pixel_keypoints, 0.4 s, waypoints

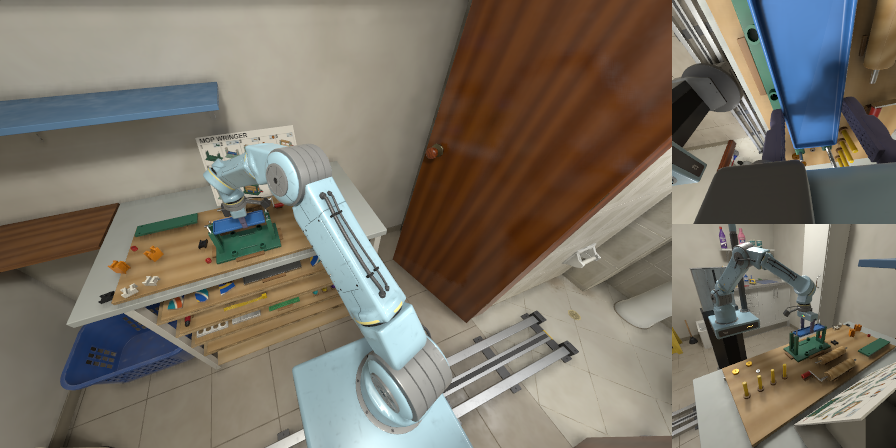R -315 -1 769, -1 67 74, -35 -70 63, 57. Base. Camera 1542, 0 -70 -72

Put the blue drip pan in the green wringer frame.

R402475546413522546411502536 B500500500
